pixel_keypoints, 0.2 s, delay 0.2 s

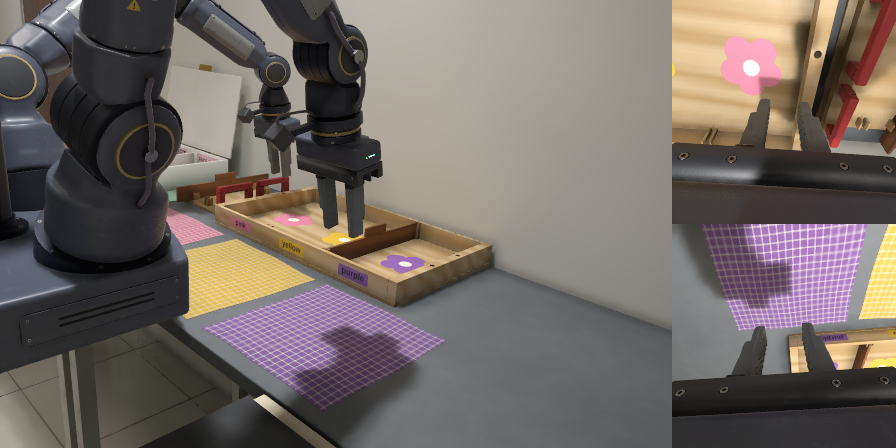R 9 -2 766, 7 89 44, -71 -27 65, 36. L -126 -124 1292, 4 91 41, -71 -26 66, 28. Base. Camera 1192, 6 -95 -31

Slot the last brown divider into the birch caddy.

R499370500521505500491489500 L411331554410402552422408553 B500500500
